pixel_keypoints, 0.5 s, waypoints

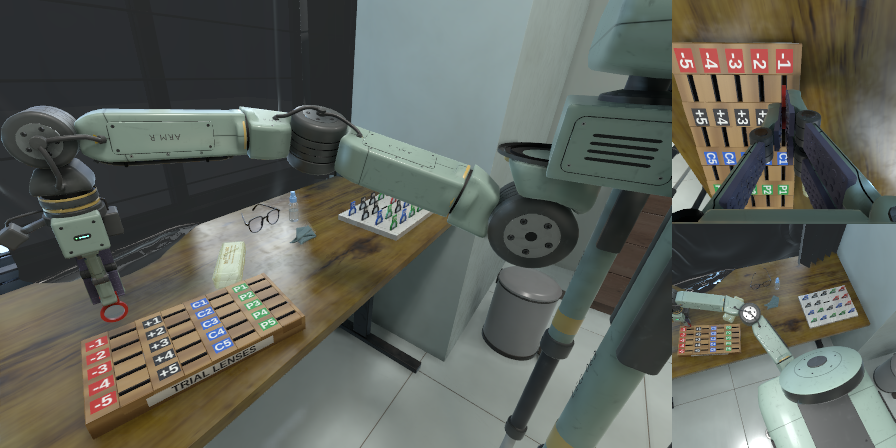R -367 110 502, -2 89 45, -61 -36 70, 3. Base. Camera 451, 2 -90 -44

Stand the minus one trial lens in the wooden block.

R256537541280634541279625533 B500500500
